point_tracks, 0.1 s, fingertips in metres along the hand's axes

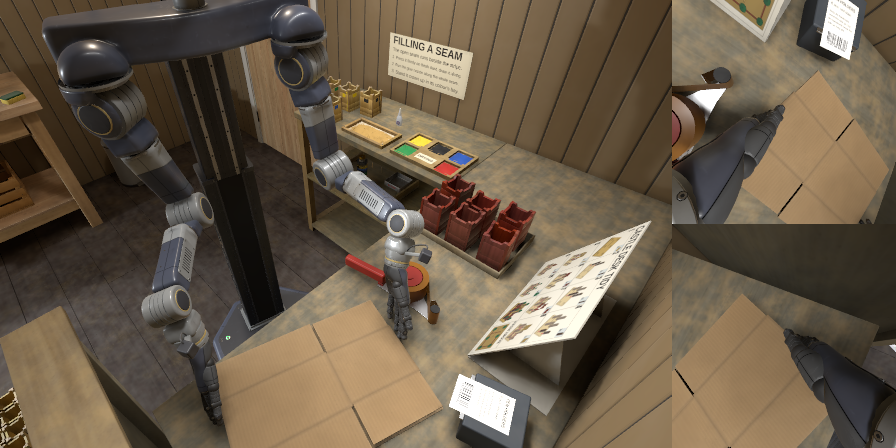R -197 335 810, 79 34 51, -40 92 1, 28, tips 55 104 74, 26 141 101, 4 153 102, -17 146 96, -40 123 85. L 92 225 892, -70 70 -11, -61 -67 -42, 27, tips 55 -104 75, 27 -141 100, 4 -150 105, -17 -144 98, -39 -121 87. Base. Camera 862, -3 -74 -67
0: (188.5, 370.8, 0.749)
1: (248.0, 368.7, 0.810)
2: (239.1, 389.1, 0.810)
3 thumb: (0.055, 0.104, 0.074)
4 index: (0.026, 0.141, 0.101)
5 middle: (0.004, 0.153, 0.102)
6 ring: (-0.017, 0.146, 0.096)
7 little: (-0.040, 0.123, 0.085)
10: (408.4, 281.3, 0.905)
11: (368.3, 312.2, 0.882)
12: (379.5, 323.4, 0.902)
13 thumb: (0.055, -0.104, 0.075)
14 index: (0.027, -0.141, 0.100)
15 middle: (0.004, -0.150, 0.105)
16 ring: (-0.017, -0.144, 0.098)
17 little: (-0.039, -0.121, 0.087)
base: (0.000, 0.000, 0.000)

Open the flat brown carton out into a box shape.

4 index: (0.027, 0.144, 0.097)
6 ring: (-0.017, 0.145, 0.098)
10: (408.5, 281.3, 0.905)
11: (368.2, 311.9, 0.882)
12: (379.7, 323.5, 0.902)
14 index: (0.027, -0.143, 0.097)
15 middle: (0.004, -0.153, 0.102)
16 ring: (-0.017, -0.145, 0.098)
17 little: (-0.040, -0.123, 0.085)
